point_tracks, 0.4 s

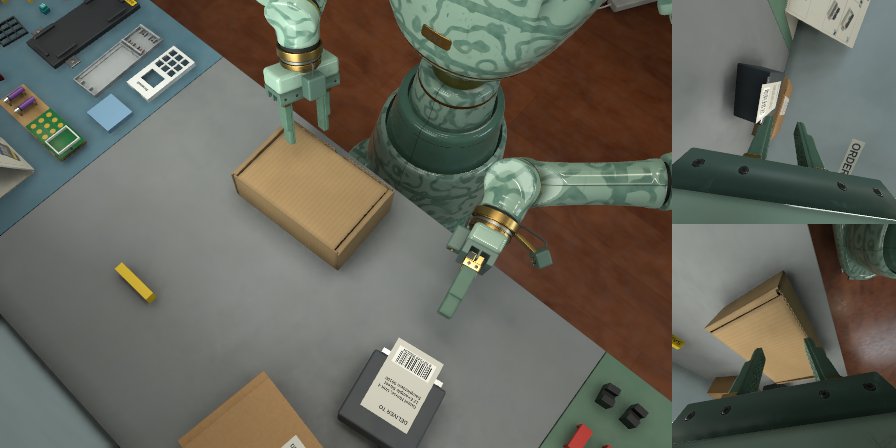R -49 -159 965, 4 73 68, 82 -41 39, 55. L 159 120 822, -50 86 -11, -12 -19 -97, 30. Base. Camera 935, 1 -41 -91
0: (299.9, 61.4, 0.883)
1: (286.7, 135.6, 0.950)
2: (324.4, 120.0, 0.980)
10: (486.8, 235.0, 0.835)
11: (448.0, 306.4, 0.798)
12: (445.6, 308.3, 0.846)
base: (0.000, 0.000, 0.000)

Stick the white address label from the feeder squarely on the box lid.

0: (266.0, 54.0, 0.858)
1: (252.5, 121.7, 0.941)
2: (289.0, 118.2, 0.949)
10: (486.7, 234.9, 0.835)
11: (447.9, 306.4, 0.798)
12: (445.5, 308.2, 0.846)
